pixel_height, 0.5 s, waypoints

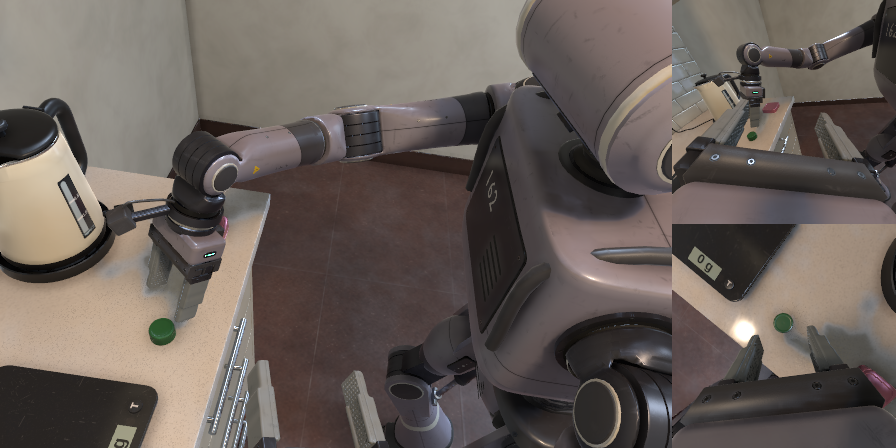R -167 571 392, -26 93 -26, -69 1 73, 62. L 21 446 212, -20 8 98, 90 41 15, 94. Camera 647, 8 72 69, 99 -11 0

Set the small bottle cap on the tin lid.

R161324025500500501500 L308383201
